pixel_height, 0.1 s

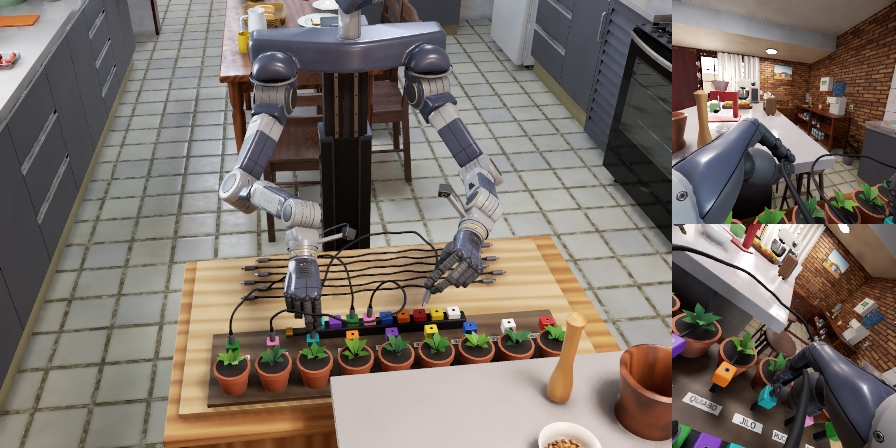R -63 991 1074, 3 97 -25, 3 -25 -97, 0, tips 18 41 123, 24 51 126, 6 55 127, -10 42 58, -21 41 53. L 179 873 1060, -68 58 -45, -17 47 87, 0, tips 15 -38 126, 23 -49 125, 6 -56 126, -10 -42 59, -21 -41 54. Base. Camera 1125, -1 56 83, 100 2 0

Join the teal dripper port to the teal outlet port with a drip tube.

R311329117503501501500t497504499i499497499m500492497r500500500l500500500 L431284251500500500500t501489497i499501499m499506497r500500500l501500500 B500500500
